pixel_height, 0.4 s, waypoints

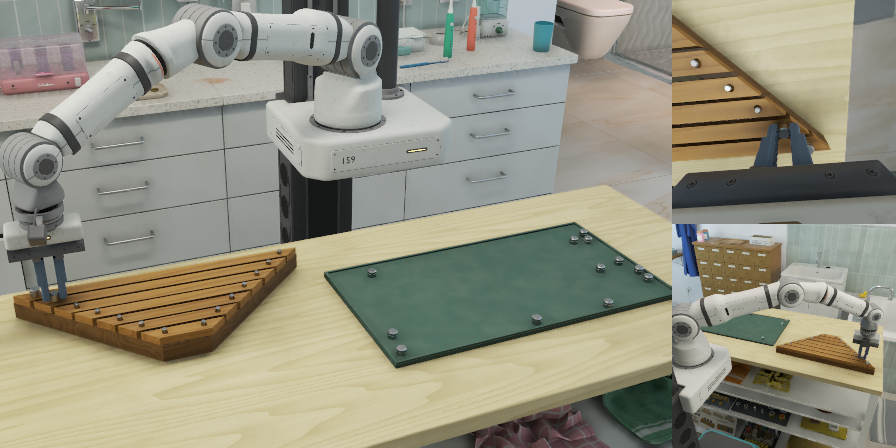R -442 681 1115, 0 100 1, -94 0 -35, 14. Base. Camera 746, 0 45 89, 100 -1 0

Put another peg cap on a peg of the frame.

R053291063498500500512 B501500500
